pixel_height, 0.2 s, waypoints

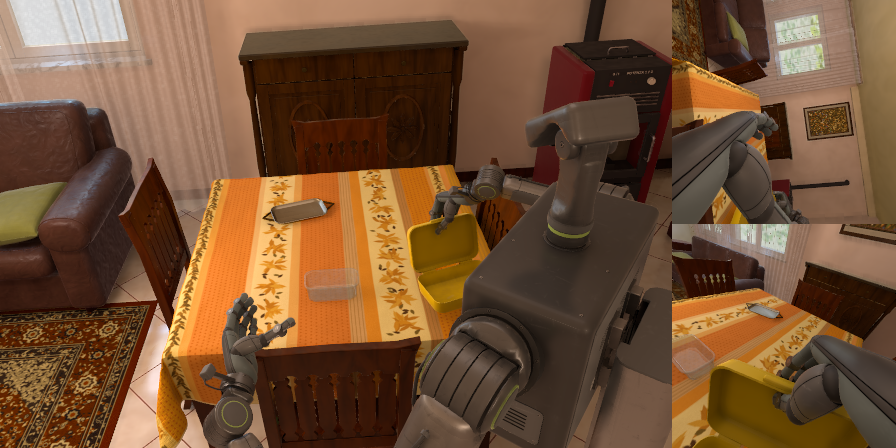R 258 995 1466, -32 94 -12, -34 0 94, 0, tips 19 45 147, 29 63 149, 4 61 147, -15 60 144, -33 61 129. L -182 785 895, 64 -39 67, 62 -27 -74, 114, tips 16 32 135, 25 -144 135, 5 -144 136, -15 -145 132, -33 -139 110. Camera 1214, -3 55 84, 100 5 0

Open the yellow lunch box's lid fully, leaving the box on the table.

R436228217499500500500t501523491i496487494m501494497r501496498l501497499 L268306429500501500500t502501499i500500500m500500500r500500500l500498498
